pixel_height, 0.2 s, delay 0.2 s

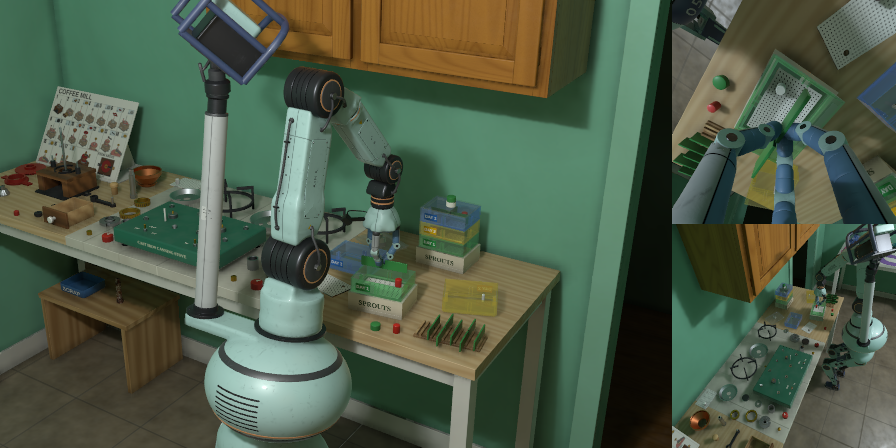R 116 983 1986, -1 100 -2, 38 3 92, 0, tips 0 -10 146, 6 4 146, -6 4 145. Base. Camera 1116, 0 41 91, 100 0 0

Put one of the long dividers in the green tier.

R378263116501505500504t500516491i483489487m516489488
